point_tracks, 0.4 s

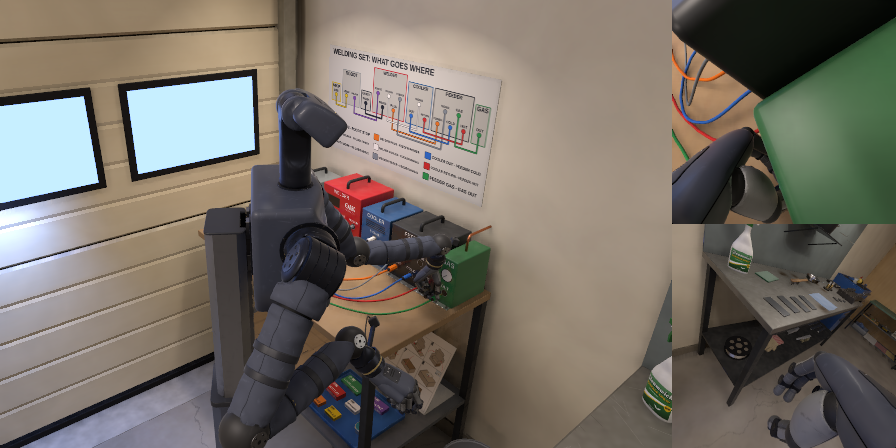R 158 431 1300, 11 83 55, 92 11 -37, 23, tips 15 28 124, 24 66 126, 6 66 125, -10 41 66, -22 39 60. L 346 254 1921, 31 94 17, 66 -8 -75, 9, tips 14 -33 124, 25 -57 125, 6 -59 125, -11 -43 56, -22 -41 51. Base. Camera 1938, 3 -90 -44
0: (398.6, 369.2, 1.235)
1: (392.5, 401.5, 1.308)
2: (409.9, 405.7, 1.292)
3: (0.015, 0.028, 0.124)
4: (0.024, 0.066, 0.126)
5: (0.006, 0.066, 0.125)
6: (-0.010, 0.041, 0.066)
7: (-0.022, 0.039, 0.060)
10: (423.6, 263.6, 1.901)
11: (436.4, 295.2, 1.910)
12: (429.8, 295.0, 1.932)
13: (0.014, -0.033, 0.124)
14: (0.025, -0.057, 0.125)
15: (0.006, -0.059, 0.125)
16: (-0.011, -0.043, 0.056)
17: (-0.022, -0.041, 0.051)
base: (0.000, 0.000, 0.000)

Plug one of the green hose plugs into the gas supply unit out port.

0: (398.2, 369.2, 1.234)
1: (392.1, 401.5, 1.308)
2: (409.6, 405.7, 1.292)
4: (0.024, 0.065, 0.126)
5: (0.007, 0.066, 0.125)
6: (-0.010, 0.041, 0.065)
7: (-0.021, 0.039, 0.060)
10: (426.0, 262.3, 1.908)
11: (437.7, 293.6, 1.922)
12: (433.2, 293.5, 1.937)
13: (0.018, -0.054, 0.117)
14: (0.022, -0.046, 0.121)
15: (0.005, -0.049, 0.120)
16: (-0.010, -0.043, 0.056)
17: (-0.021, -0.041, 0.052)
